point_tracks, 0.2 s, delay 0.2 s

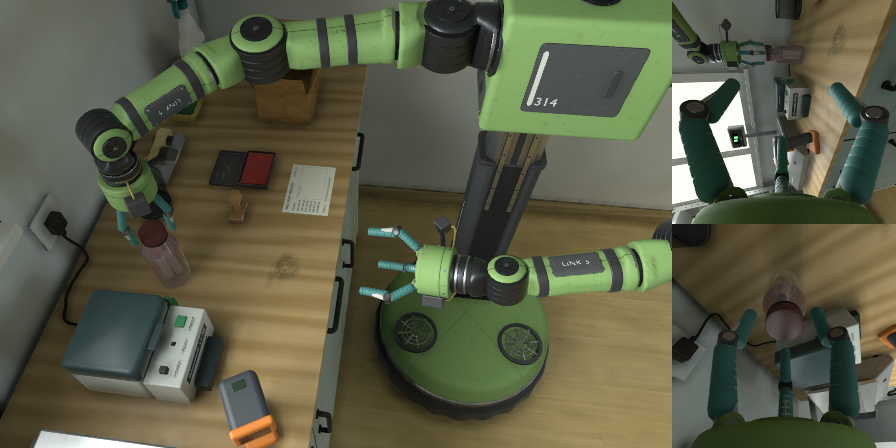R -345 2 991, 2 59 81, 100 1 -3, 68. L 58 65 933, -93 -10 36, 35 13 93, 102. Camera 965, -2 -59 -80
0: (127.0, 181.8, 0.894)
1: (124.9, 224.1, 0.992)
2: (172.1, 224.4, 0.990)
10: (436.9, 270.0, 0.889)
11: (377.9, 262.9, 0.989)
12: (357.4, 258.0, 0.876)

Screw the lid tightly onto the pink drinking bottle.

0: (112.3, 153.4, 0.840)
1: (112.1, 201.4, 0.938)
2: (162.0, 201.3, 0.935)
10: (437.2, 269.6, 0.889)
11: (378.2, 262.6, 0.989)
12: (357.8, 257.7, 0.876)
